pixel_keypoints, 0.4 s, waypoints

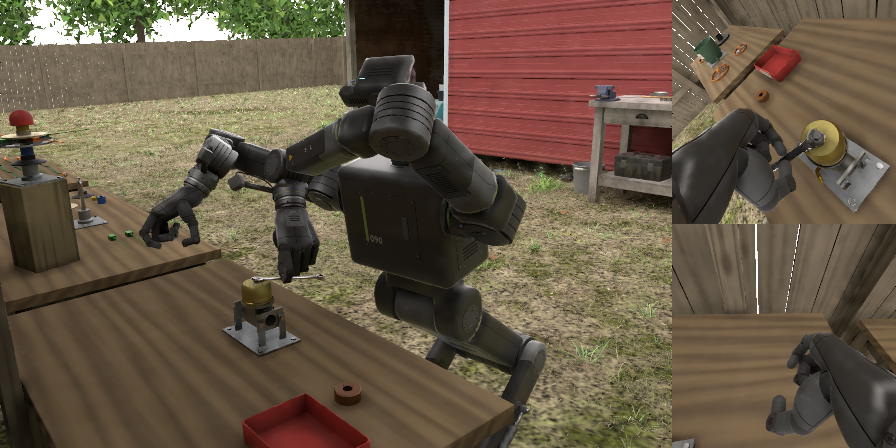R -333 53 1228, 12 97 -20, -98 9 -16, 24, tips 17 20 106, 16 74 107, 6 43 74, -10 40 66, -21 40 59. L -96 108 1129, -8 96 27, -28 -29 92, 1, tips 17 -34 107, 19 -55 107, 7 -44 64, -10 -42 57, -22 -41 52. Base. Camera 1378, -4 -96 -28

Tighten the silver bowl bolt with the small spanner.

R333453500350536501325539500t500501501i500500500m500500500r500500500l500500499 L452493497448582496449588500t501495498i501503499m500500500r500501500l500500500
